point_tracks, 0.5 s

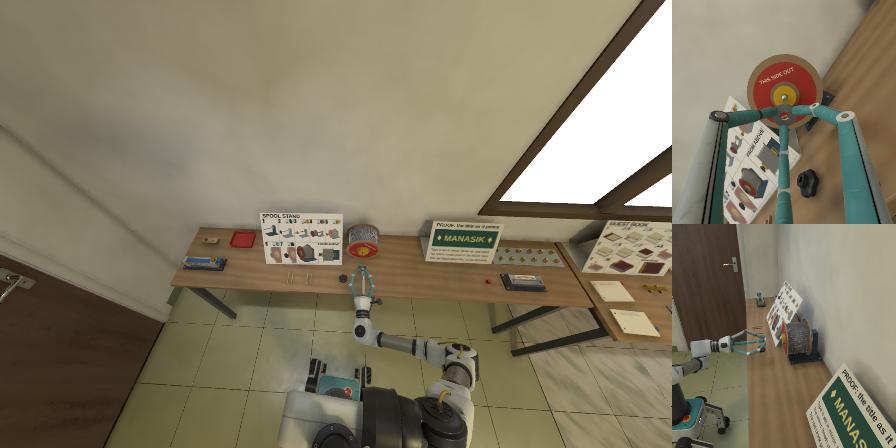R 128 223 1106, 5 -79 61, 0 61 79, 27, tips 0 -18 199, 18 10 199, -17 10 200. Base. Camera 1905, 0 -61 -79
0: (361.3, 292.0, 1.033)
1: (361.3, 266.0, 1.088)
2: (360.4, 270.3, 1.125)
3: (0.000, -0.018, 0.199)
4: (0.018, 0.010, 0.199)
5: (-0.017, 0.010, 0.200)
base: (0.000, 0.000, 0.000)

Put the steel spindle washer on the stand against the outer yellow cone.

0: (362.5, 281.3, 1.060)
1: (363.0, 257.2, 1.119)
2: (362.4, 260.2, 1.145)
3: (0.000, -0.011, 0.197)
4: (0.009, 0.005, 0.196)
5: (-0.006, 0.004, 0.196)
